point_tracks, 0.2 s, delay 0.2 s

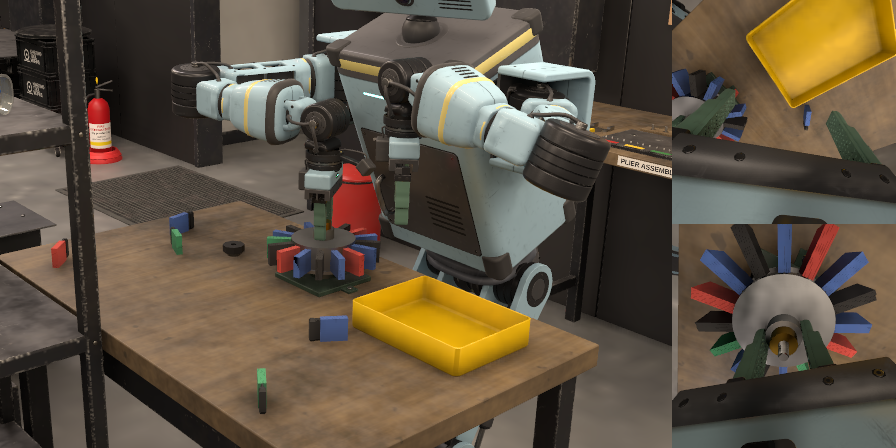R -24 10 1781, -2 95 32, -22 31 -93, 39. L 107 -30 1578, -2 95 32, -6 32 -95, 110. Base. Camera 682, 2 -95 -32
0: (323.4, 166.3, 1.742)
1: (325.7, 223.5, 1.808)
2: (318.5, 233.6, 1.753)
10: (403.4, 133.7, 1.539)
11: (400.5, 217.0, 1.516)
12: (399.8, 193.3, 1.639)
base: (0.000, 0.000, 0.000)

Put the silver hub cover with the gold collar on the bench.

0: (323.6, 155.6, 1.736)
1: (325.3, 214.2, 1.797)
2: (319.3, 222.4, 1.752)
